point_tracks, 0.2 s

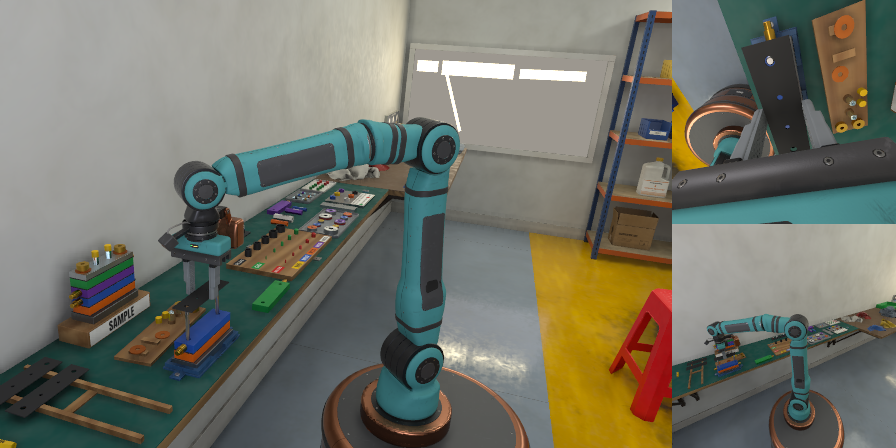R -277 137 1074, -6 94 32, -95 -15 27, 43. Base. Camera 1442, 6 -94 -32
0: (199.8, 234.8, 1.036)
1: (214.7, 292.1, 1.066)
2: (187.8, 286.3, 1.083)
base: (0.000, 0.000, 0.000)

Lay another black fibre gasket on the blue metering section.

0: (200.2, 241.5, 1.040)
1: (214.0, 298.1, 1.071)
2: (189.1, 292.7, 1.087)
